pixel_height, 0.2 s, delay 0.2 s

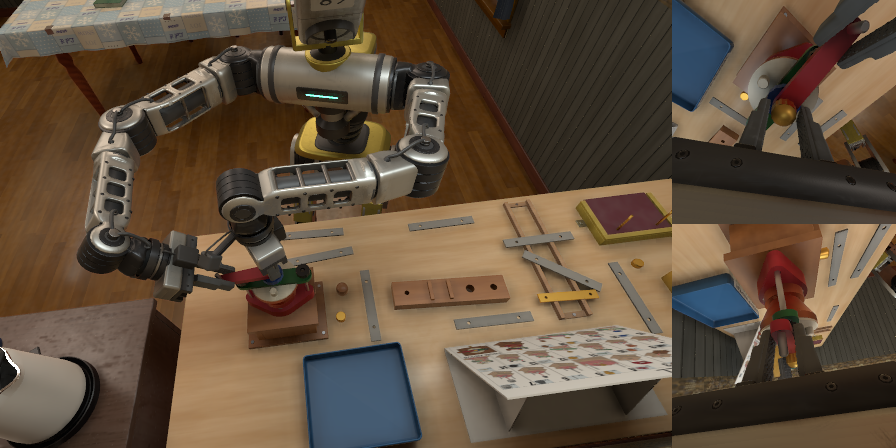R -235 612 310, 70 71 10, -14 0 99, 22. L -152 594 323, 0 100 0, -56 0 83, 31. Base. Camera 827, -4 82 57, 100 4 0

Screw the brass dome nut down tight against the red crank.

L268265234500397500500 B500500500
